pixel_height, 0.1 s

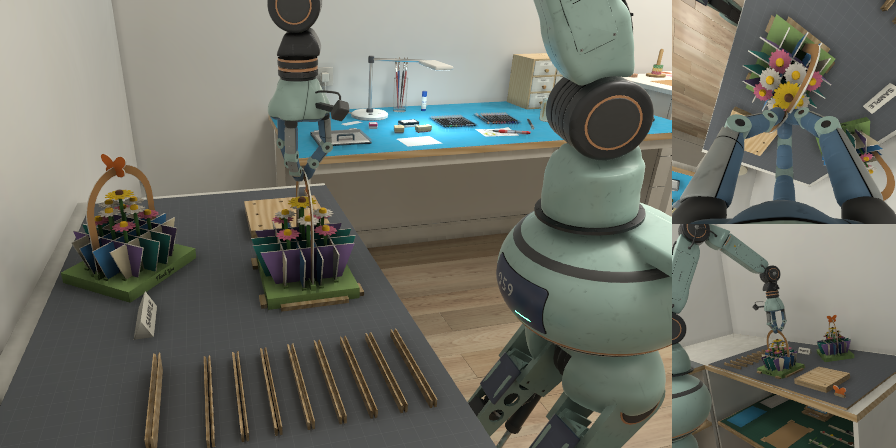R -54 282 826, 1 100 3, -97 2 -25, 0, tips 0 -8 146, 5 5 146, -6 5 146. Base. Camera 486, 0 41 91, 100 0 0

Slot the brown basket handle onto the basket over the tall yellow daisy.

R300173199499500500508t501517490i483488486m518488487 B500500500
